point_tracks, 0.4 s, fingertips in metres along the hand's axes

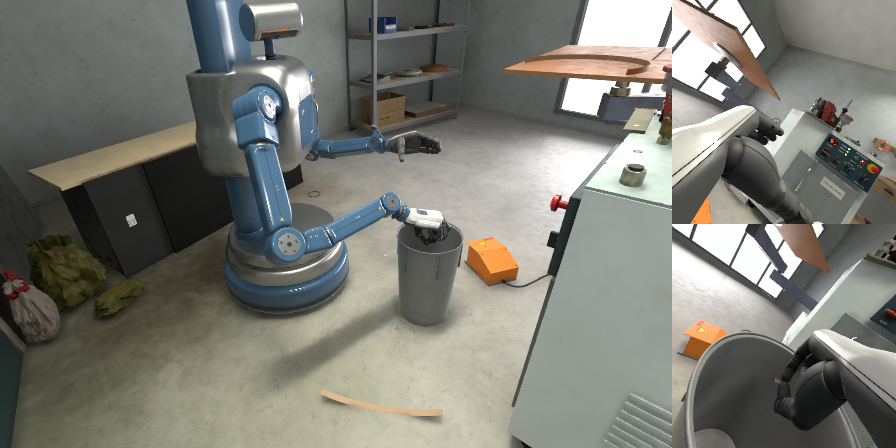R 403 73 1482, 40 79 46, 91 -33 -24, 0, tips 24 58 155, 26 81 156, 9 63 91, -14 60 82, -31 59 74. L 359 -317 1601, 20 58 -79, -91 42 8, 136, tips 21 15 175, 30 -148 177, 6 -149 178, -18 -150 173, -40 -147 146. Camera 1204, -5 -86 -51
0: (427.2, 217.2, 1.427)
1: (433.4, 242.0, 1.484)
2: (438.3, 240.5, 1.479)
3 thumb: (0.024, 0.058, 0.155)
4 index: (0.026, 0.081, 0.156)
5 middle: (0.009, 0.063, 0.091)
6 ring: (-0.014, 0.060, 0.082)
7 little: (-0.031, 0.059, 0.074)
10: (408.2, 138.6, 1.696)
11: (401.4, 157.5, 1.607)
12: (434.8, 141.8, 1.594)
13 thumb: (0.021, 0.015, 0.175)
14 index: (0.030, -0.148, 0.177)
15 middle: (0.006, -0.149, 0.178)
16 ring: (-0.018, -0.150, 0.173)
17 little: (-0.040, -0.147, 0.146)

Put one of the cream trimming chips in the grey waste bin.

0: (427.1, 221.3, 1.437)
1: (433.5, 245.8, 1.494)
2: (438.4, 244.1, 1.489)
3 thumb: (0.025, 0.062, 0.153)
4 index: (0.027, 0.079, 0.155)
5 middle: (0.009, 0.063, 0.092)
